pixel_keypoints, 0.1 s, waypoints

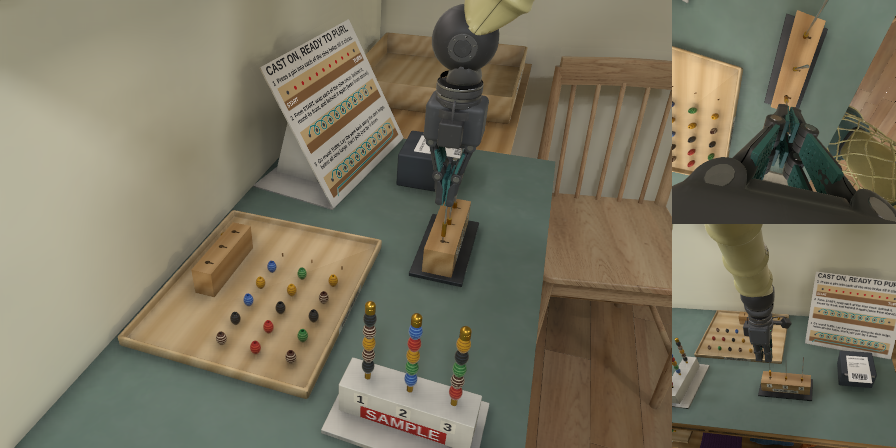R 172 -54 911, 1 82 57, 94 18 -28, 1. Base. Camera 1443, 0 -82 -57

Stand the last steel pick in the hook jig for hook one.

R618346505604452504615454505 B500500500
